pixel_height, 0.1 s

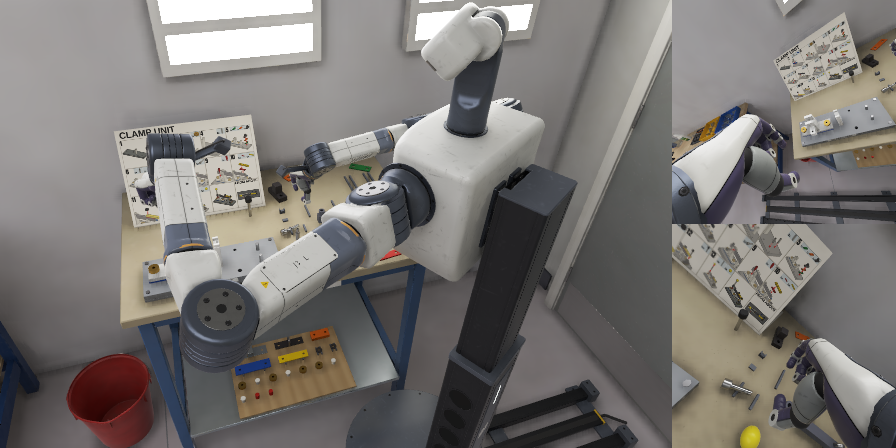R -96 893 1221, -2 100 2, -43 -3 90, 27, tips 16 18 107, 16 76 108, 6 44 74, -10 40 66, -21 39 59. L -318 626 795, 0 100 0, 61 0 -79, 25, tips 15 -19 125, 15 -75 125, 7 -43 74, -10 -40 66, -22 -39 60. Base. Camera 1015, 1 63 77, 100 -2 0

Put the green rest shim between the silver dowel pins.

R309188115499512500501t499500500i500500500m500500499r500500500l499500500 L174212388500500500501t500500500i500500500m500500500r500500500l500500500 B500500500
